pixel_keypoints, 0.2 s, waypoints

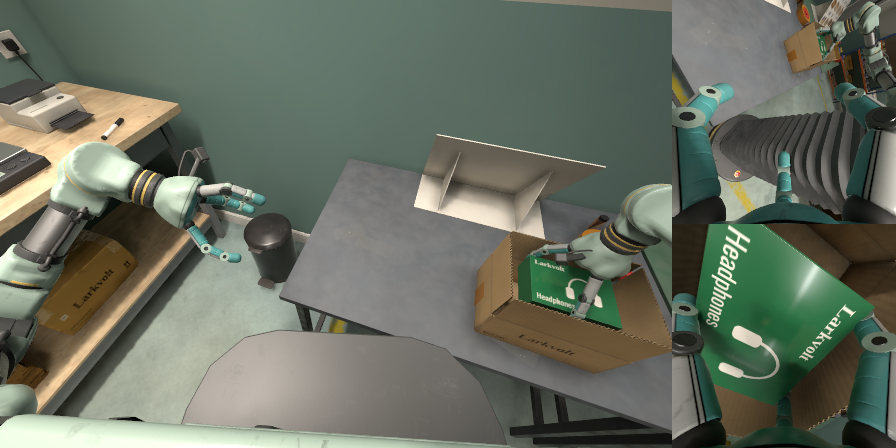R 516 131 597, 0 65 76, 36 -71 60, 142, tips 0 -98 139, 65 39 147, -65 39 146. L -171 -4 506, 87 33 38, 50 -55 -67, 122, tips 0 69 147, 60 -35 147, -60 -35 147. Base. Head 3 50. Camera 686, 0 -64 -77

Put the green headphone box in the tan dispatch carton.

R735573621707653616700571593t500520510i500488501m499489501 L343462501420463503402522496t500500500i500500500m501500500 B500500500 E499500
